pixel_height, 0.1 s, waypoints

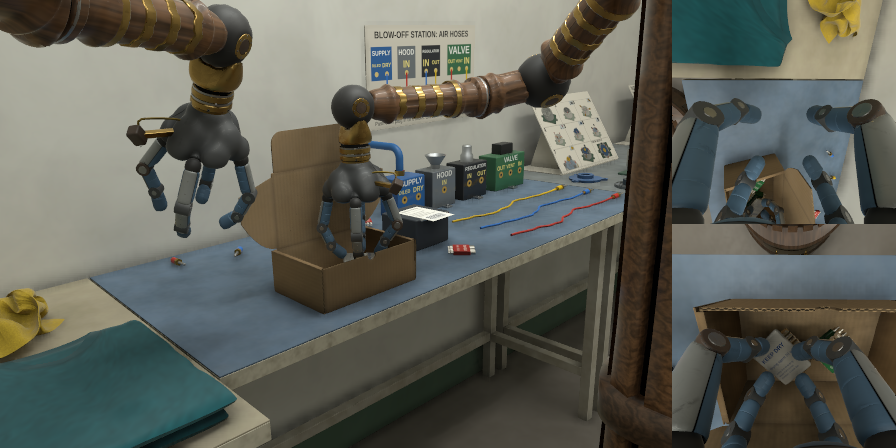R 31 370 1118, 1 100 0, -100 1 9, 54, tips 0 -38 178, 27 0 177, 0 35 178, -31 0 178. L -237 221 907, -30 91 28, -95 -31 -1, 84, tips 0 52 179, 52 0 179, 0 -52 179, -51 0 179. Base. Camera 436, -1 27 96, 100 4 0

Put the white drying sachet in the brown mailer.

R359255052500500501486t500506498i489501495m500489496r511501495 L192209214500500500499t500500500i500500500m500500500r499501500 B500500500
